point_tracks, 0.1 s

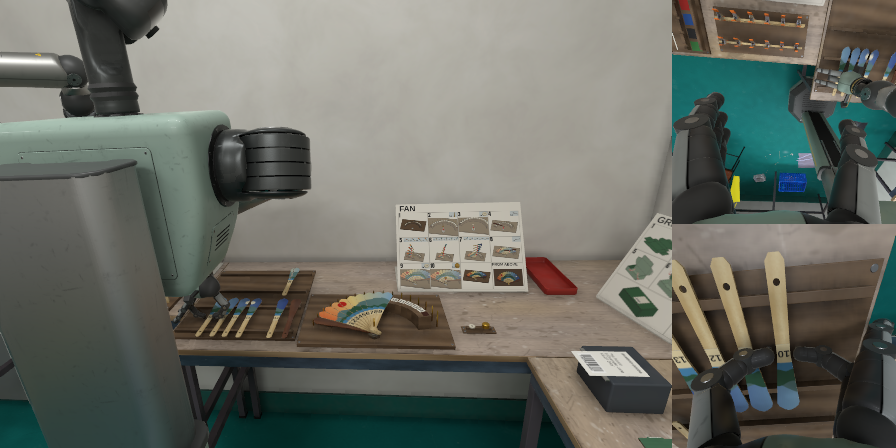R -384 288 1124, 4 94 34, -100 0 10, 20, tips 0 -20 129, 23 96 135, 0 18 130, -23 101 130. L -649 -97 1021, 5 94 32, 99 -2 -11, 126, tips 0 76 145, 23 -74 147, 0 -74 147, -23 -74 147. Base. Camera 632, -5 -94 -33
0: (202.7, 282.7, 1.083)
1: (215.2, 317.6, 1.122)
2: (202.7, 317.3, 1.126)
3: (0.000, -0.020, 0.129)
4: (0.023, 0.096, 0.135)
5: (0.000, 0.018, 0.130)
6: (-0.023, 0.101, 0.130)
10: (89.0, 144.0, 0.982)
11: (125.3, 187.2, 1.014)
12: (76.5, 188.7, 1.029)
13: (0.000, 0.076, 0.145)
14: (0.023, -0.074, 0.147)
15: (0.000, -0.074, 0.147)
16: (-0.023, -0.074, 0.147)
base: (0.000, 0.000, 0.000)

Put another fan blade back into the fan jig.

0: (202.7, 282.6, 1.083)
1: (214.1, 317.5, 1.123)
2: (203.9, 317.3, 1.126)
3: (0.000, -0.015, 0.129)
4: (0.023, 0.103, 0.129)
5: (0.000, 0.014, 0.130)
6: (-0.023, 0.103, 0.129)
10: (89.1, 144.0, 0.983)
11: (125.4, 187.2, 1.014)
12: (76.5, 188.7, 1.029)
